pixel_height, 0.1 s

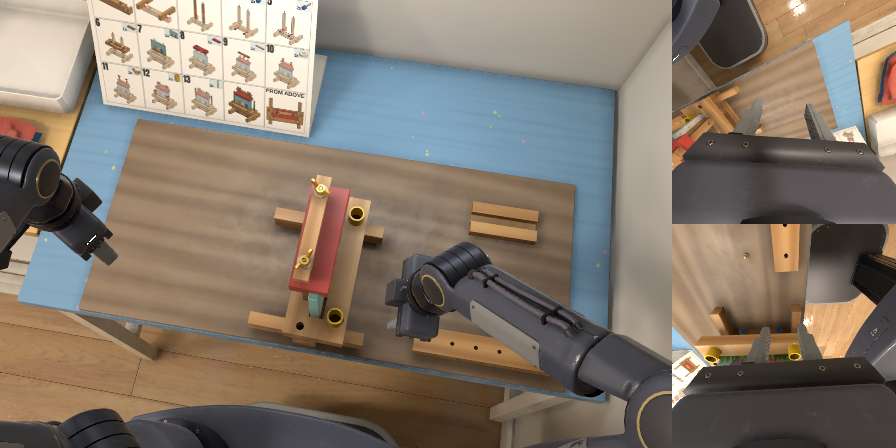R 83 999 232, -25 97 4, -14 0 -99, 38. L -344 857 296, 0 100 -1, -77 0 64, 60. Base. Camera 1166, -1 94 35, 100 1 0

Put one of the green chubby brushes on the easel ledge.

R425308170497512484500 L090240309500500500500 B500500500
